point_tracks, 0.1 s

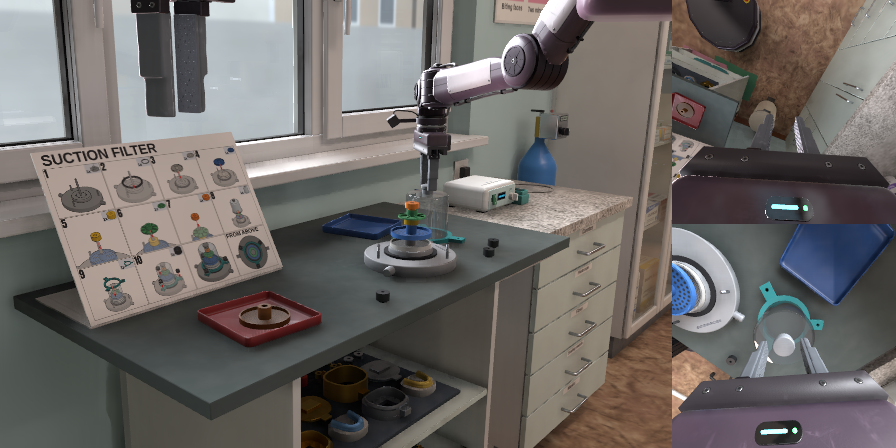R 214 -94 1585, 0 97 24, -17 -24 96, 46. L -123 -96 527, -1 97 25, -37 23 -90, 30. Base. Camera 438, 1 -97 -25
0: (429.5, 130.3, 1.555)
1: (431.9, 185.1, 1.553)
2: (423.4, 179.9, 1.616)
10: (166.9, -70.3, 0.497)
11: (155.5, 100.1, 0.504)
12: (193.5, 95.8, 0.549)
base: (0.000, 0.000, 0.000)

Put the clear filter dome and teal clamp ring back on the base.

0: (429.5, 132.9, 1.557)
1: (431.7, 187.7, 1.555)
2: (423.2, 182.2, 1.618)
10: (167.3, -70.4, 0.497)
11: (155.9, 100.0, 0.504)
12: (193.8, 95.8, 0.549)
